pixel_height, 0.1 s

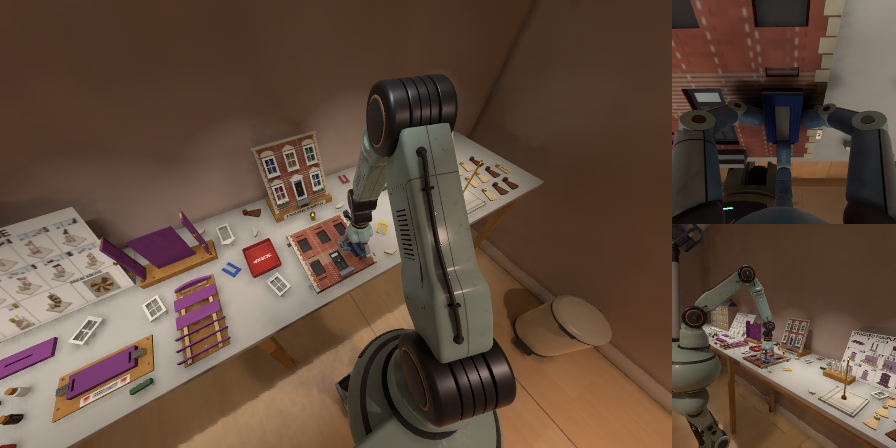R 81 720 460, 2 100 -5, 100 -2 -2, 40, tips 0 -31 133, 23 14 132, -23 13 132. Base. Camera 745, 0 78 63, 100 0 0

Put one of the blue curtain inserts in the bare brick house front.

R357249024492499496486t500502500i497497499m504498498
